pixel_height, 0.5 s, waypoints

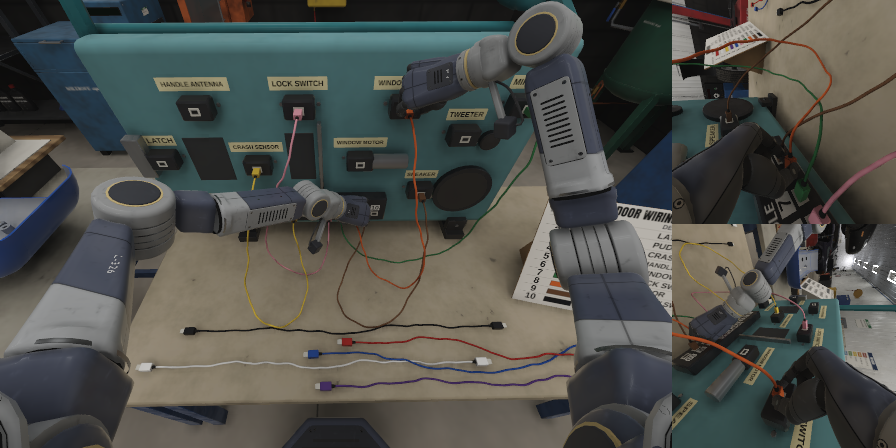R 152 260 540, -1 70 71, -100 3 -5, 3, tips 16 34 124, 16 59 125, 7 45 62, -10 43 56, -22 42 51. L 46 575 541, -3 73 68, -98 -15 11, 0, tips 27 -40 121, 15 -62 126, 7 -45 63, -10 -43 56, -22 -42 51. Base. Head 0 48. Camera 710, 0 74 67, 100 0 0

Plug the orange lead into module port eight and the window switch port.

R409110450500500500497t503530487i506470485m500500500r500500500l501499501 L348214133502498501500t492479490i507533484m500500501r500501500l500500500 B500500500 E501500
